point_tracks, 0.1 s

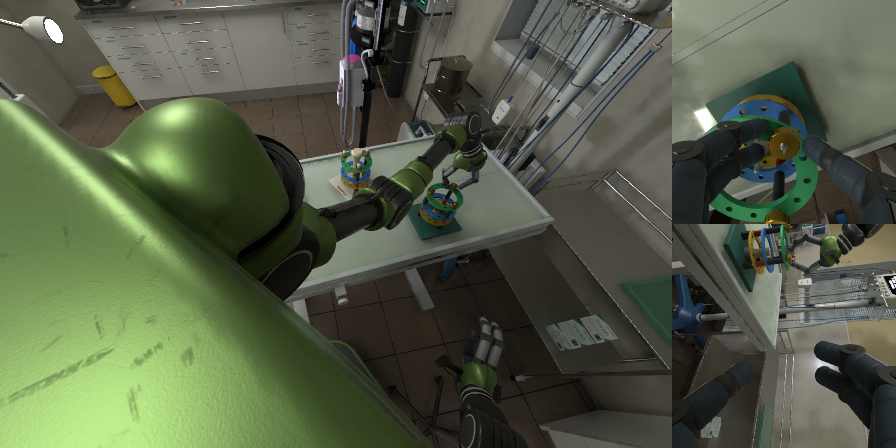R 340 251 570, 46 -64 62, 8 -67 -74, 49, tips 0 -34 145, 12 33 146, -12 33 146. L 423 -140 863, -1 55 84, 97 22 -14, 29, tips 0 24 145, 12 -23 146, -12 -23 146. Base. Head 52 57. Camera 812, 0 -55 -84
0: (474.5, 383.2, 0.495)
1: (472.2, 334.6, 0.595)
2: (487.7, 324.6, 0.544)
3: (0.000, -0.034, 0.145)
4: (0.012, 0.033, 0.146)
5: (-0.012, 0.033, 0.146)
10: (469.5, 157.6, 0.763)
11: (460.8, 185.0, 0.860)
12: (446.4, 182.3, 0.867)
13: (0.000, 0.024, 0.145)
14: (0.012, -0.023, 0.146)
15: (-0.012, -0.023, 0.146)
base: (0.000, 0.000, 0.000)
head: (0.907, 0.987)

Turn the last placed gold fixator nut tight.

0: (474.6, 383.3, 0.495)
1: (472.3, 334.6, 0.595)
2: (487.8, 324.7, 0.544)
10: (469.5, 157.6, 0.761)
11: (458.7, 182.3, 0.866)
12: (448.6, 185.1, 0.858)
13: (0.000, 0.020, 0.146)
14: (0.012, -0.019, 0.147)
15: (-0.012, -0.019, 0.147)
